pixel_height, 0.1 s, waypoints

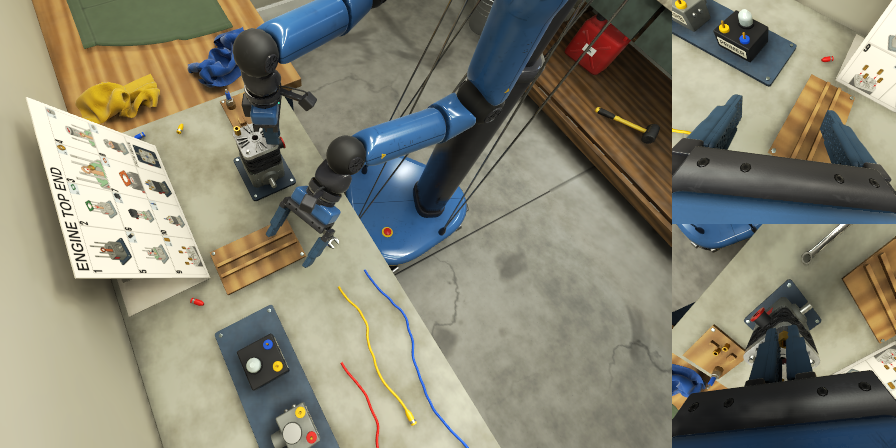R -119 677 509, 0 100 0, -2 0 -100, 12. L -71 726 264, -49 64 -58, -76 0 64, 94. Base. Camera 853, 3 92 40, 100 -3 0

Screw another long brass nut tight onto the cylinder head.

R271136175500579500495 L289244127 B500500499
